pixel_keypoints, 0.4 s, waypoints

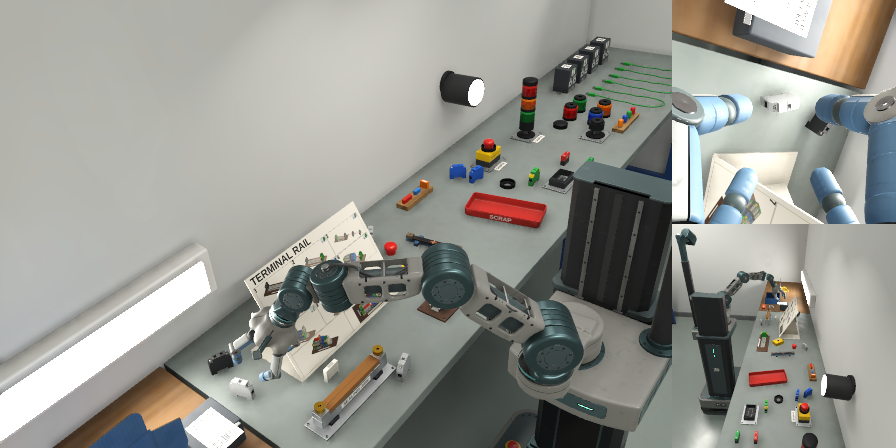R -173 296 1421, -38 65 66, -33 -76 55, 76, tips 0 -48 157, 47 0 157, 0 47 157, -48 0 158. Base. Camera 2015, -9 -82 -56

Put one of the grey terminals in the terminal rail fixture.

R434663529422726532414683523t500510500i490500500m500490500r510500500 B500500500
